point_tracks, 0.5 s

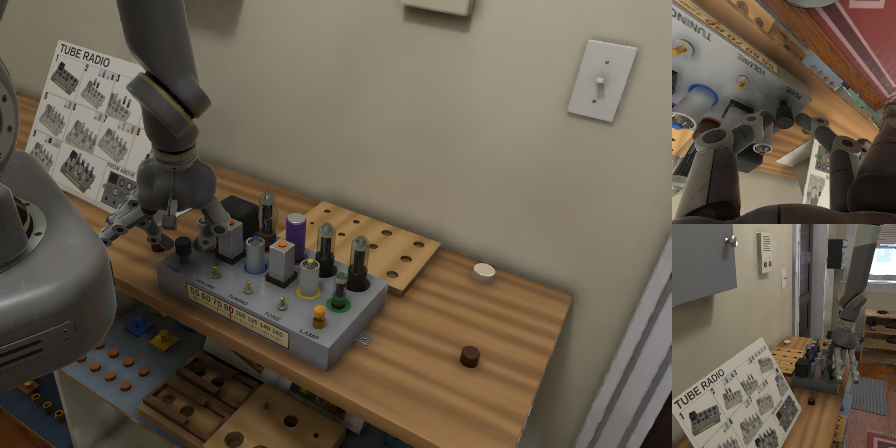R -249 26 909, -13 68 72, -99 -7 -12, 30, tips 0 -28 176, 30 124 157, 0 26 178, -30 116 165. Base. Camera 610, 7 -85 -52
0: (177.2, 185.2, 0.822)
1: (197.9, 240.1, 0.912)
2: (166.4, 238.0, 0.906)
3: (0.000, -0.028, 0.176)
4: (0.030, 0.124, 0.157)
5: (0.000, 0.026, 0.178)
6: (-0.030, 0.116, 0.165)
base: (0.000, 0.000, 0.000)

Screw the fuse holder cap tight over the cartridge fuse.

0: (177.2, 185.4, 0.823)
1: (192.8, 240.0, 0.911)
2: (171.7, 238.5, 0.907)
3: (0.000, -0.022, 0.175)
5: (0.000, 0.018, 0.176)
6: (-0.030, 0.124, 0.158)
